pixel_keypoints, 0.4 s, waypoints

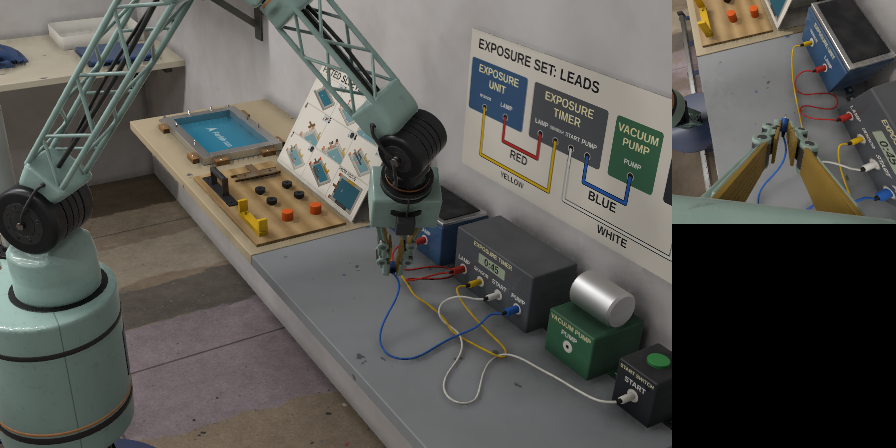R 111 75 1570, -4 60 80, 100 1 4, 14. Base. Camera 886, 0 -89 -46

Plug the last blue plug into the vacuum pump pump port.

R611541438611599442621603435 B500500500
